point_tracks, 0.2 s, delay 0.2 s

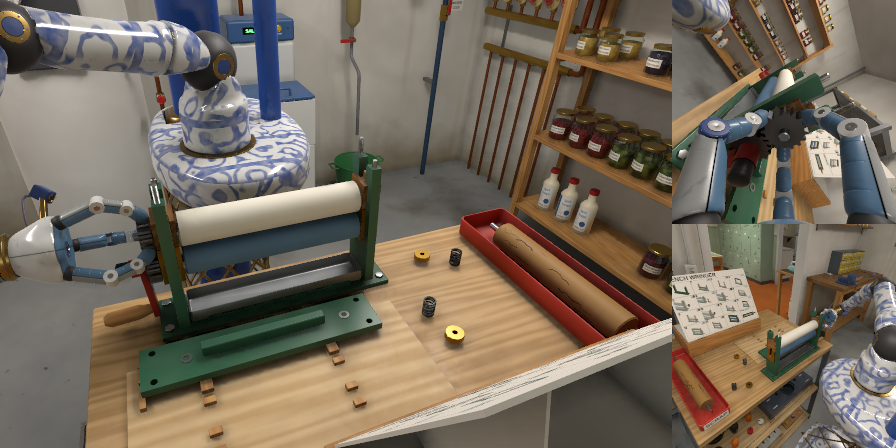R -269 15 617, 92 -17 34, 35 2 -94, 40, tips 0 -27 146, 24 14 145, -26 14 146. Base. Camera 519, 2 -84 -54
0: (40.0, 251.0, 0.576)
1: (141.3, 233.3, 0.645)
2: (138.6, 235.0, 0.589)
3: (0.000, -0.027, 0.146)
4: (0.024, 0.014, 0.145)
5: (-0.026, 0.014, 0.146)
base: (0.000, 0.000, 0.000)

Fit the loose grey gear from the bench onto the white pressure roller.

0: (40.1, 250.6, 0.576)
1: (142.0, 232.5, 0.659)
2: (138.0, 235.0, 0.576)
3: (0.000, -0.045, 0.145)
4: (0.036, 0.022, 0.144)
5: (-0.037, 0.021, 0.146)
